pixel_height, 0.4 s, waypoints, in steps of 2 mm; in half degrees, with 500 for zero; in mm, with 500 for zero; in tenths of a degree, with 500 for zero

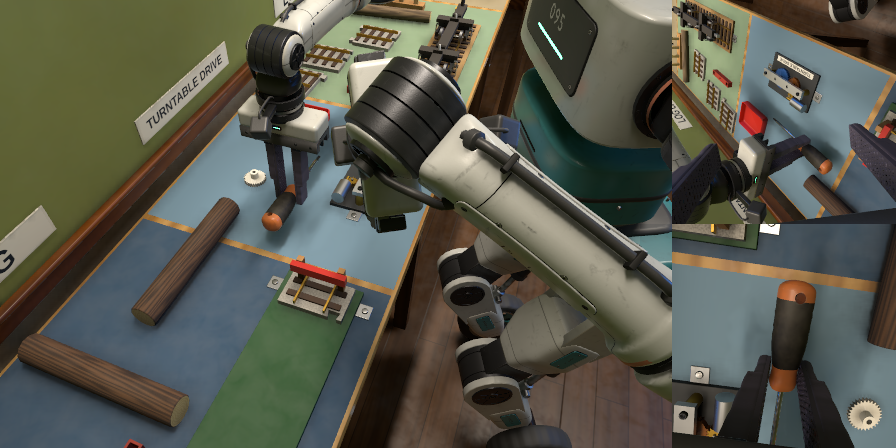R -86 593 626, 0 100 0, -93 0 38, 27. L 33 373 455, -3 70 72, 12 71 -69, 128. Base. Camera 1455, -1 73 68, 100 2 0

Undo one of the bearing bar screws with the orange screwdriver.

R290191431500500500490 L372145544498510507500 B500500500
